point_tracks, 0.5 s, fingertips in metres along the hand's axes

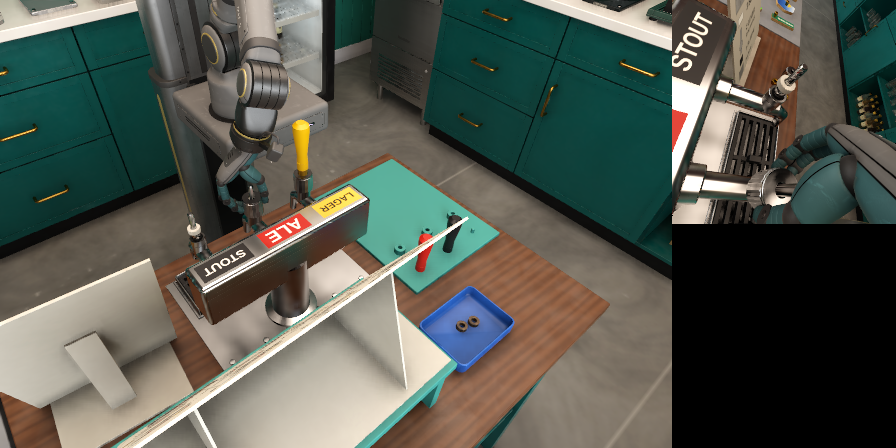R -149 -39 806, 30 66 69, -95 29 14, 32, tips 13 16 104, 20 60 105, 6 61 105. Base. Camera 747, 2 -71 -71
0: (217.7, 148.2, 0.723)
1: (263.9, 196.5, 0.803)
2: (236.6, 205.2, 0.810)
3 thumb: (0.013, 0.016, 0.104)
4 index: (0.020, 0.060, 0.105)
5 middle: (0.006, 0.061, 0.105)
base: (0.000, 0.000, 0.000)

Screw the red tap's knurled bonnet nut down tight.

0: (234.7, 134.3, 0.750)
1: (254.1, 203.6, 0.792)
2: (247.3, 196.6, 0.822)
3 thumb: (0.015, 0.032, 0.100)
4 index: (0.019, 0.052, 0.103)
5 middle: (0.005, 0.052, 0.103)
